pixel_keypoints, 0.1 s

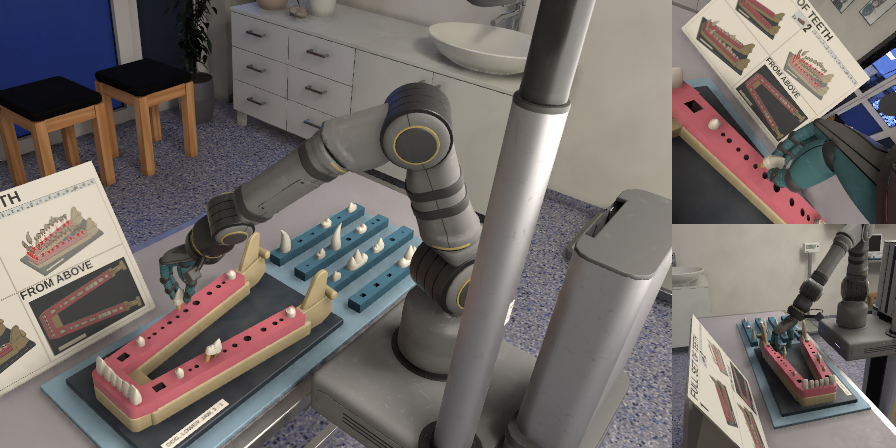R -265 119 1039, -7 84 54, -84 -34 42, 11, tips 12 26 104, 20 49 105, 5 50 105. Base. Camera 1608, 7 -84 -54

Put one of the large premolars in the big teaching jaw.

R340517501348607503340600498t501507498i499495498m499497499
